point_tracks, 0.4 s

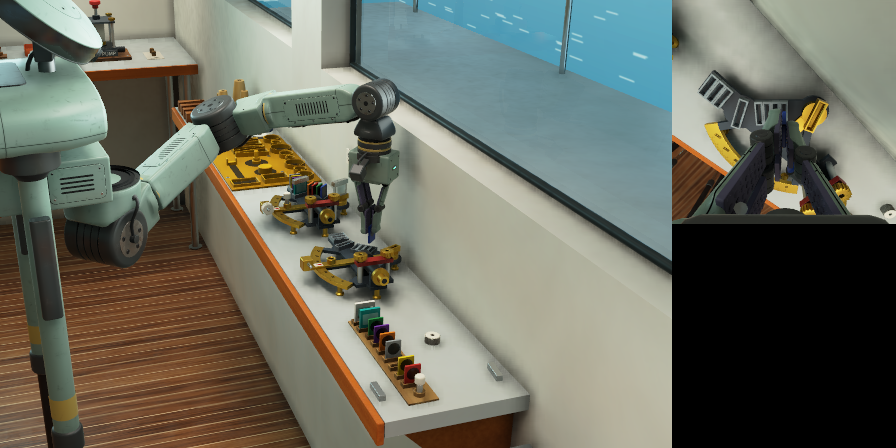R 70 -2 1787, -1 92 39, 89 19 -41, 3. Base. Camera 776, 1 -92 -38
0: (372.9, 163.3, 1.741)
1: (365.8, 221.0, 1.792)
2: (376.6, 223.2, 1.783)
base: (0.000, 0.000, 0.000)

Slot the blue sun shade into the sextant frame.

0: (372.7, 168.4, 1.746)
1: (366.4, 226.0, 1.796)
2: (375.8, 227.9, 1.788)
